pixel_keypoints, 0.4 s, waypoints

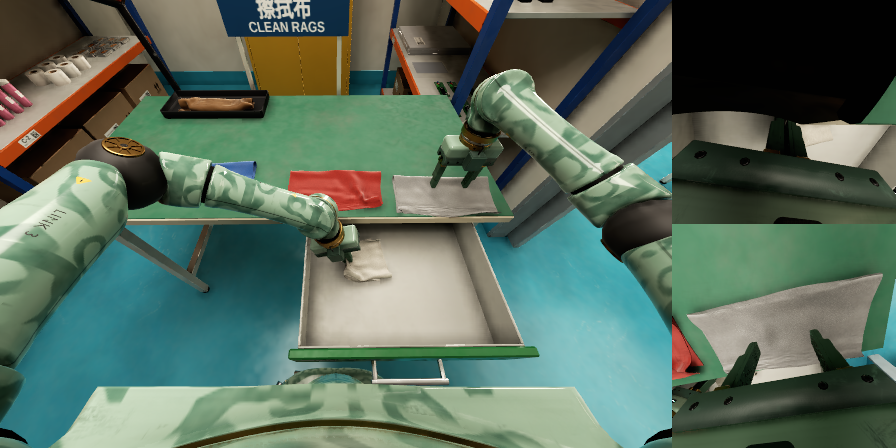R 290 -106 569, 0 56 83, 100 0 1, 70. L 31 93 614, 33 52 78, 94 -20 -27, 3. Base. Head 0 56. Camera 1261, 0 -56 -83

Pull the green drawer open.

R636375500596436500629436500 L495518500516547497504550503 B500500500
